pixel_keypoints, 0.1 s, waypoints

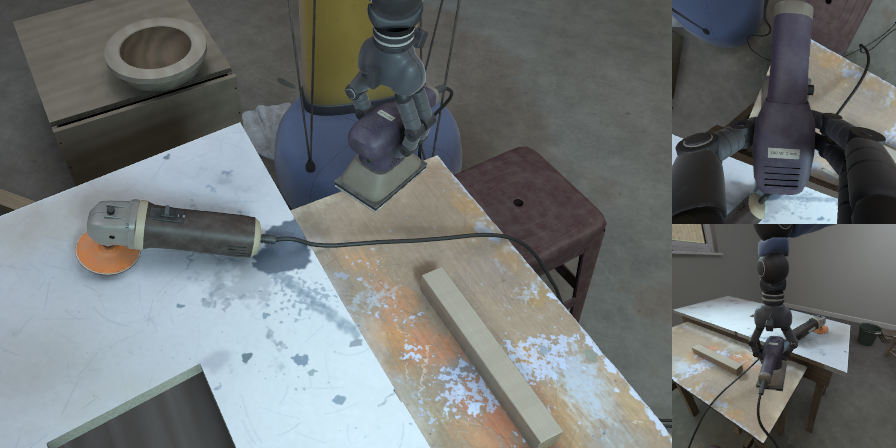R 83 -151 1171, 0 63 77, 75 51 -42, 53, tips 0 -39 176, 15 35 178, -15 39 178. Camera 997, 0 -64 -77

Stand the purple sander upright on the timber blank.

R552267494535343492563367496t500532489i500477494m500472493
